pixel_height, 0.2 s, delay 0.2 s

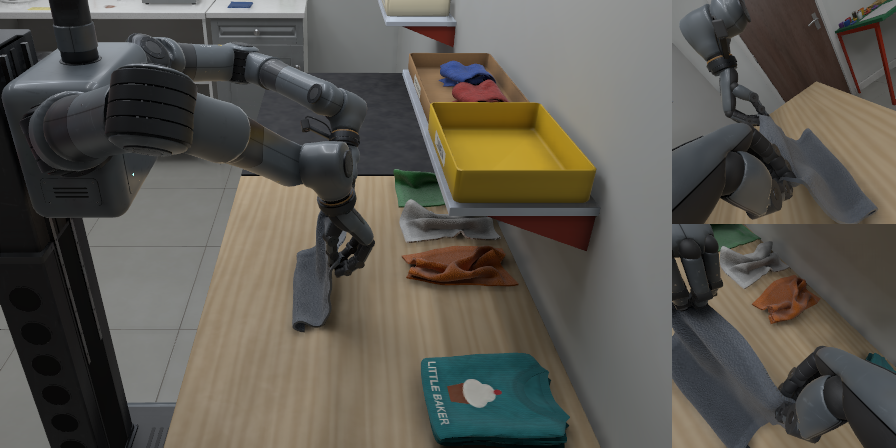R -1 636 933, -40 91 0, 88 39 26, 0, tips 16 46 121, 24 56 124, 6 56 124, -13 51 121. L -6 641 1136, -8 99 -14, -1 14 99, 0, tips 15 -45 121, 24 -54 124, 6 -54 125, -13 -49 121. Base. Camera 782, 0 51 86, 100 0 0

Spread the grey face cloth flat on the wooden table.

R298234202499500506500t506528483i498479490m500490496r500500500 L302184198500500507500t507470483i498520490m500512494r500500500 B500500500
